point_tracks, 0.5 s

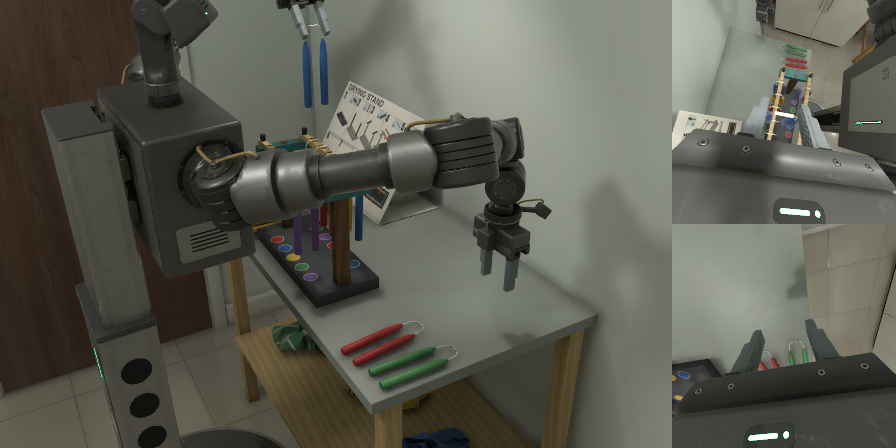R 318 103 1367, 4 88 48, 47 40 -78, 58. L -46 -420 1512, 32 94 -13, -89 25 -38, 42. Base. Camera 904, -4 -87 -48
0: (501.0, 222.0, 1.310)
1: (483.7, 266.6, 1.398)
2: (509.8, 284.9, 1.337)
10: (296.4, -19.2, 1.528)
11: (300.9, 32.0, 1.500)
12: (326.4, 27.9, 1.523)
base: (0.000, 0.000, 0.000)

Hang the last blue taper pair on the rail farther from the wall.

0: (499.4, 221.7, 1.307)
1: (482.6, 266.3, 1.395)
2: (508.7, 284.7, 1.334)
10: (294.0, -20.2, 1.524)
11: (300.4, 30.9, 1.498)
12: (322.4, 27.2, 1.518)
base: (-0.095, 0.000, -0.002)
